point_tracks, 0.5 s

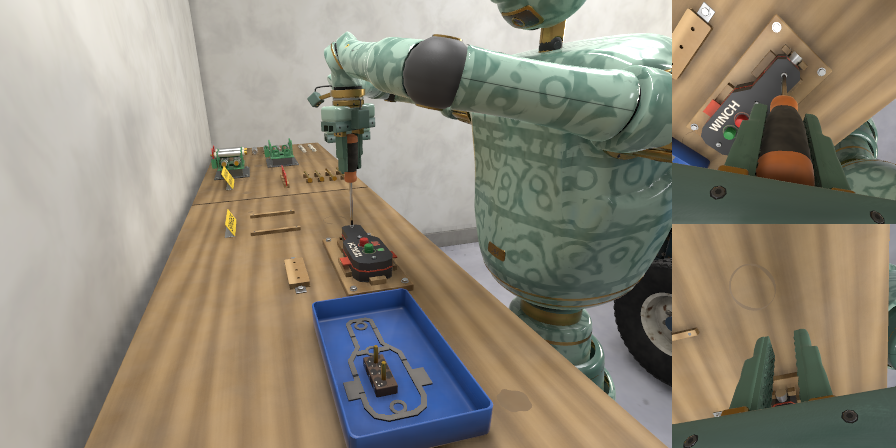R 33 -146 1020, 5 93 35, 98 -12 18, 18. L 30 -127 827, 4 94 35, 75 -26 61, 29. Base. Camera 375, -5 -93 -35
0: (345.5, 120.5, 0.977)
1: (340.4, 168.1, 1.016)
2: (354.5, 166.7, 1.023)
10: (347.3, 104.6, 0.785)
11: (357.2, 161.4, 0.842)
12: (340.5, 165.2, 0.812)
base: (0.000, 0.000, 0.000)

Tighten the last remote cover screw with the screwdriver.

0: (345.4, 120.5, 0.977)
1: (340.3, 168.1, 1.016)
2: (354.4, 166.7, 1.023)
10: (347.7, 107.2, 0.786)
11: (353.9, 165.9, 0.823)
12: (345.4, 165.5, 0.832)
